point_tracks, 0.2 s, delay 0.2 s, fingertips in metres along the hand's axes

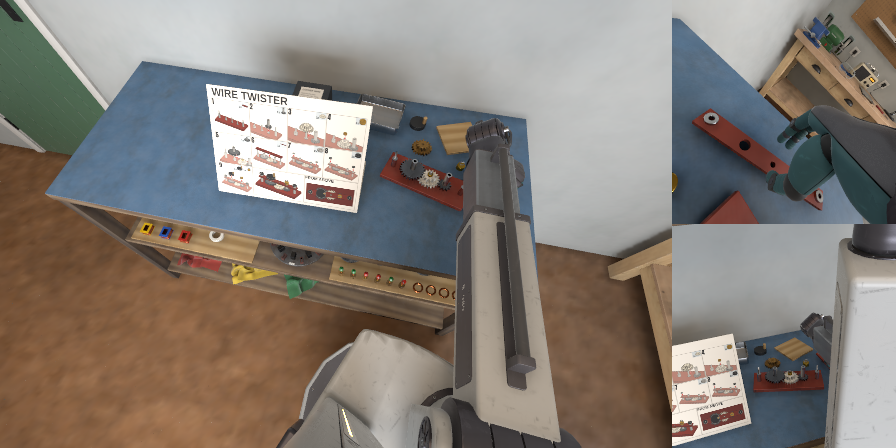R 459 -111 920, 0 46 89, 99 11 -6, 42, tips 15 19 122, 24 76 123, 6 76 123, -9 31 78, -18 32 70. Base. Head 34 63. Camera 1663, 0 -45 -89
0: (515.9, 157.3, 0.814)
1: (484.1, 183.1, 0.922)
2: (506.3, 185.2, 0.918)
3 thumb: (0.015, 0.019, 0.122)
4 index: (0.024, 0.076, 0.123)
5 middle: (0.006, 0.076, 0.123)
6 ring: (-0.009, 0.031, 0.078)
7 little: (-0.018, 0.032, 0.070)
base: (0.000, 0.000, 0.000)
head: (0.602, 1.100)

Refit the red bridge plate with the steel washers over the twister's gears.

0: (512.3, 162.1, 0.832)
1: (481.1, 186.8, 0.940)
2: (502.9, 189.0, 0.936)
4 index: (0.024, 0.077, 0.123)
5 middle: (0.007, 0.076, 0.123)
6 ring: (-0.009, 0.031, 0.077)
